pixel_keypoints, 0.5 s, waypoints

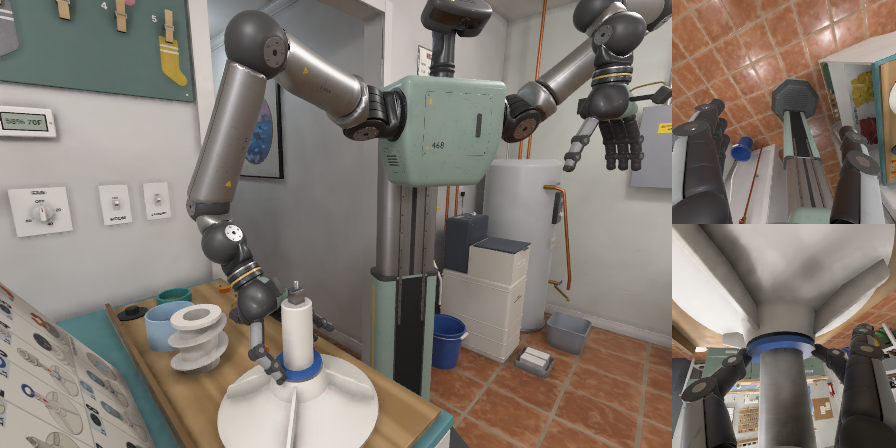R -69 226 541, 55 83 -10, 46 -21 86, 68, tips 0 -47 145, 23 84 143, 0 39 146, -23 87 141. L 530 -123 640, 1 98 20, -96 7 -28, 126, tips 0 76 145, 23 -74 147, 0 -74 147, -23 -74 147. Base. Camera 425, -1 -98 -20

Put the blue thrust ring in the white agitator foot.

R422609500442723496474676504t500499500i500500500m500501500r500501500 L769315500732409500784408500 B500500500
